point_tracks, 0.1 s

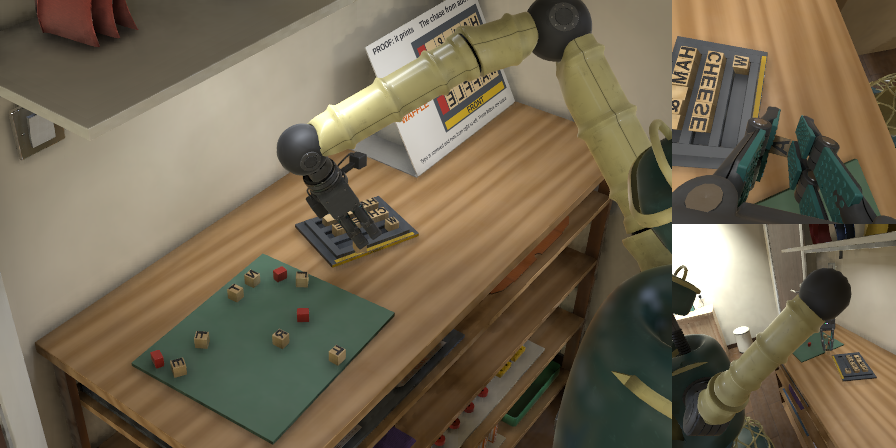R 49 11 1748, 46 59 66, 36 56 -75, 21. Base. Camera 1150, 0 -80 -60
0: (331.6, 189.0, 1.668)
1: (357.4, 222.9, 1.763)
2: (365.9, 235.3, 1.732)
base: (0.000, 0.000, 0.000)

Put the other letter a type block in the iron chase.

0: (347.9, 173.5, 1.718)
1: (371.4, 206.3, 1.814)
2: (379.8, 215.5, 1.791)
